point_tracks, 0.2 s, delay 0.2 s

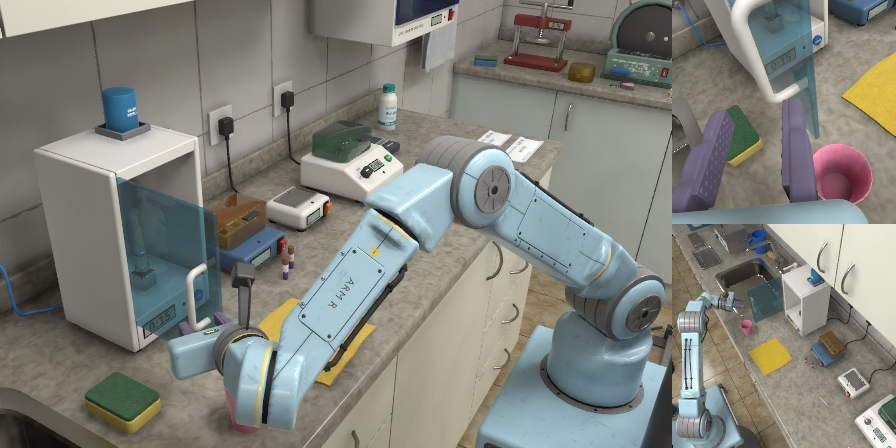R -157 129 877, -46 -23 86, 88 -21 41, 36. Base. Camera 724, 3 -88 -47
0: (246.7, 358.2, 0.774)
1: (194.7, 327.0, 0.866)
2: (235.5, 315.3, 0.889)
base: (0.000, 0.000, 0.000)

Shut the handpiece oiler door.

0: (235.3, 358.0, 0.774)
1: (185.8, 325.9, 0.866)
2: (227.1, 315.1, 0.889)
